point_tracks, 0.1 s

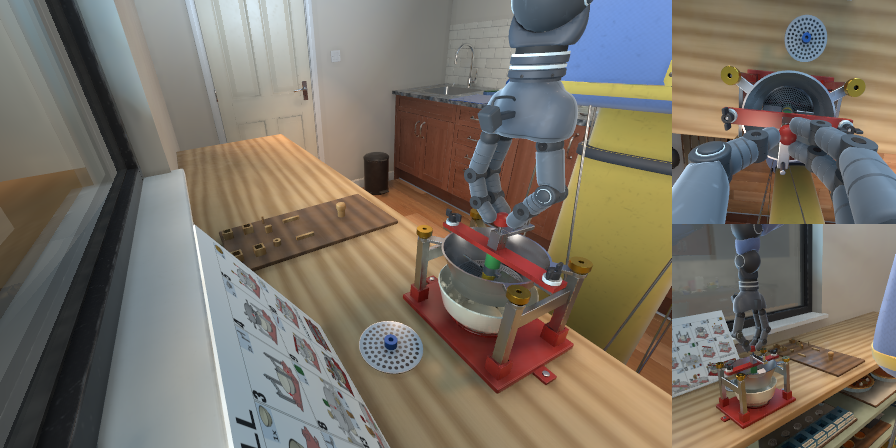R 250 -18 467, 6 88 47, -45 -39 80, 9, tips 0 -16 176, 15 16 178, -15 16 178. Base. Camera 455, -6 -87 -49
0: (523.5, 126.3, 0.411)
1: (514.8, 214.1, 0.455)
2: (497.1, 206.8, 0.478)
3: (0.000, -0.016, 0.176)
4: (0.015, 0.016, 0.178)
5: (-0.015, 0.016, 0.178)
base: (0.000, 0.000, 0.000)

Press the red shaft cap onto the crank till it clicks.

0: (523.3, 128.0, 0.412)
1: (511.8, 214.2, 0.460)
2: (499.7, 209.3, 0.476)
3: (0.000, -0.004, 0.172)
4: (0.015, 0.006, 0.174)
5: (-0.015, 0.008, 0.175)
